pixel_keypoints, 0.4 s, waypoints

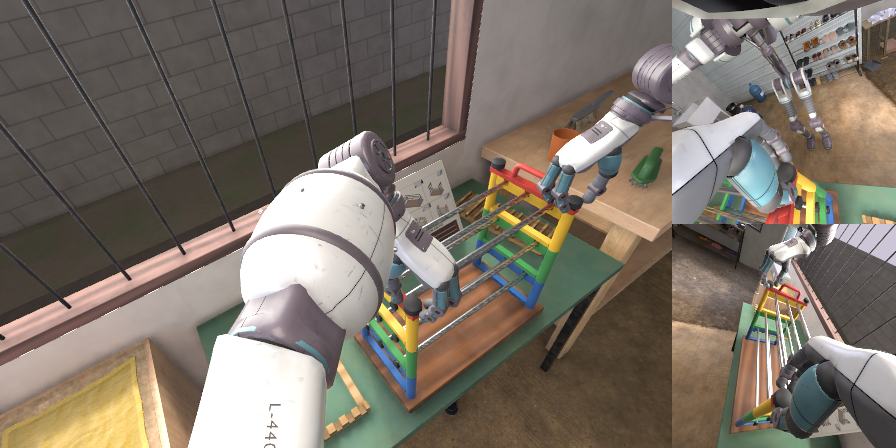R 488 -51 714, 22 72 66, -98 19 11, 32, tips 21 29 153, 34 81 154, 8 82 154. L 131 130 585, 5 71 71, -87 -31 37, 32, tips 22 -30 153, 34 -82 155, 9 -81 155. Base. Camera 918, -13 -73 -67

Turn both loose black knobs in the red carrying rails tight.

R754389487741449517730474477t500501501i500505500m501503501 L584540510560618477592608523t499498500i500497500m500496500 B500500500
